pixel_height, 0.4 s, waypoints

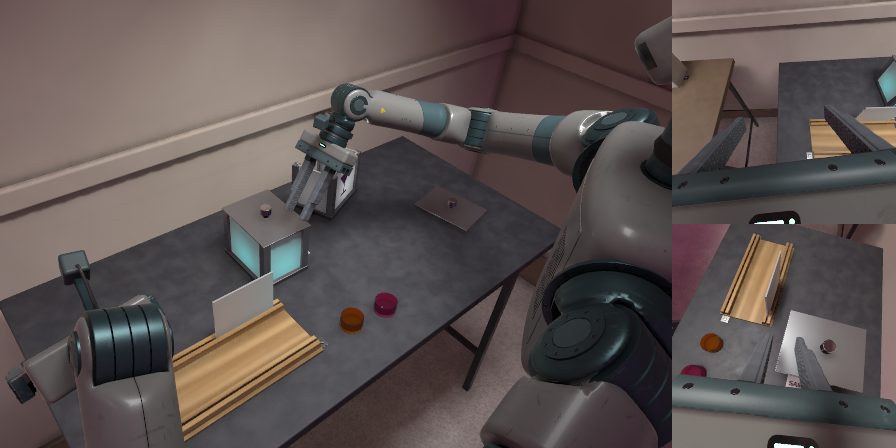R -29 707 904, -39 82 -43, -74 0 67, 36. L -289 563 417, -51 69 52, 68 -4 73, 128. Camera 908, 5 63 77, 100 -8 0

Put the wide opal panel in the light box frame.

R262263168498513503500 L073344345
